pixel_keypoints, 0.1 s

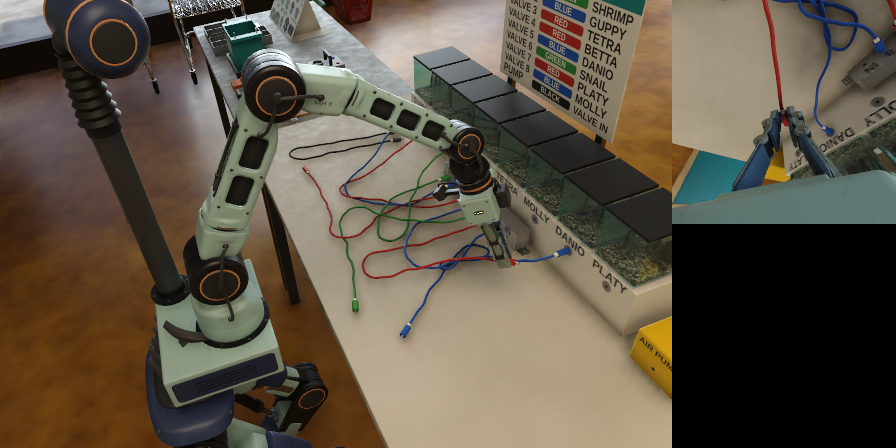R 340 64 1124, 43 75 50, 28 -63 72, 13. Base. Camera 929, -10 -77 -63

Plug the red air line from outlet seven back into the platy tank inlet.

R651480497667552502667542494 B500500500
